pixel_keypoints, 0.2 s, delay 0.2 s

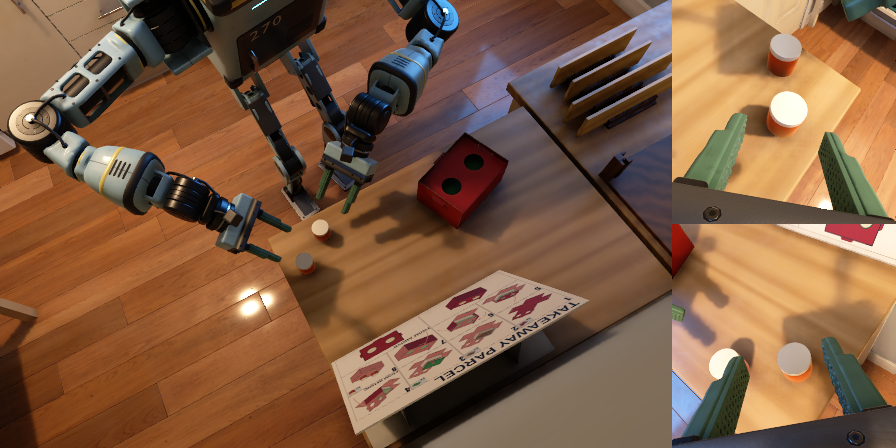R -118 39 994, 81 41 42, -28 90 -34, 58. L -6 -51 1060, -36 85 39, -82 -49 30, 58. Base. Camera 1038, -11 -39 -91

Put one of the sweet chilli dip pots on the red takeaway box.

R384499496442508497431558497 L511397506479456506507481506 B500500500
